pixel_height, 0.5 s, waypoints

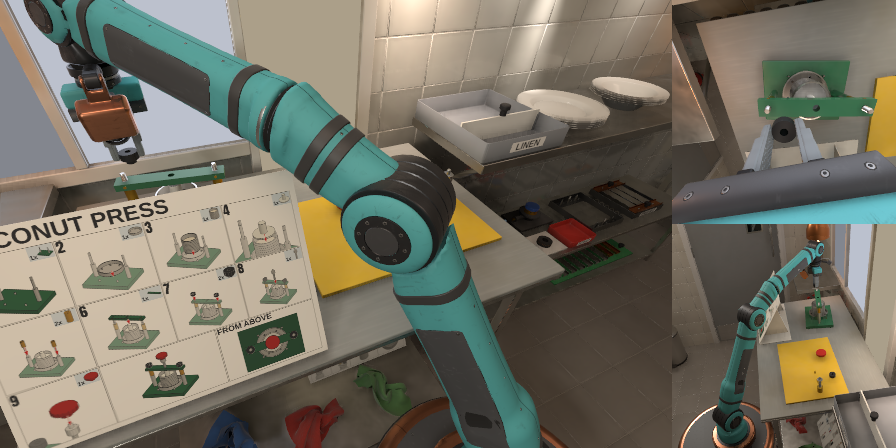R -380 311 577, 0 100 -1, 88 1 47, 31. Base. Camera 533, 1 64 77, 100 -1 0

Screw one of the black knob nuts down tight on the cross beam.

R115157206501488500491 B500500500
